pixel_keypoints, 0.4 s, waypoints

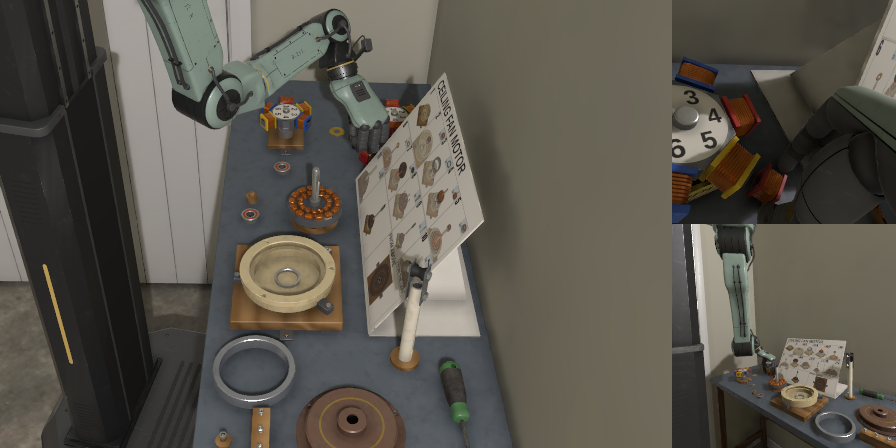R 62 -159 1667, -5 75 66, 61 55 -57, 22, tips 20 28 149, 20 85 150, 8 53 89, -13 48 80. Base. Camera 1019, 5 -75 -66

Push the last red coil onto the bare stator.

R533323504524387503533399506t500505500i501493500m500500500r500500500
